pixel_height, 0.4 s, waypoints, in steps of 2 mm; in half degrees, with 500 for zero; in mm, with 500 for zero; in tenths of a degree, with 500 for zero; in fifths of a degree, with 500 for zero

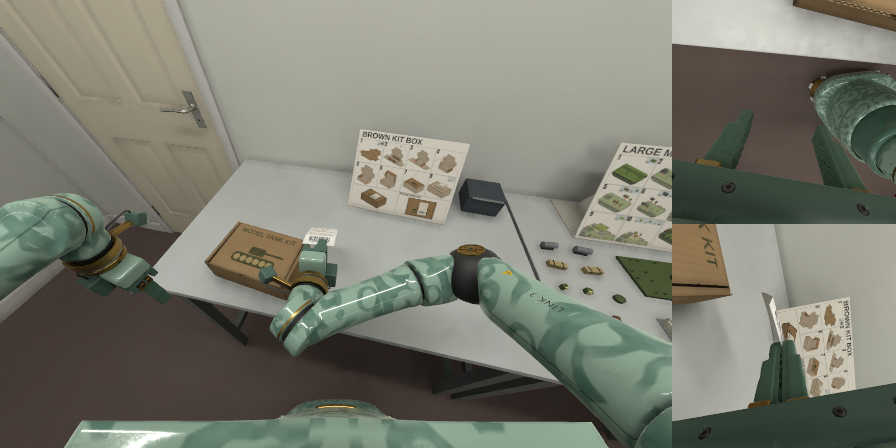R -34 432 312, 11 31 94, 3 -95 31, 0. L -383 438 201, 0 100 0, 94 0 -35, 60. Base. Head 0 49. Camera 1400, 0 75 66, 100 0 0

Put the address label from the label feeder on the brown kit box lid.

R321244484500500500501 L149290481500500500500 B498572465
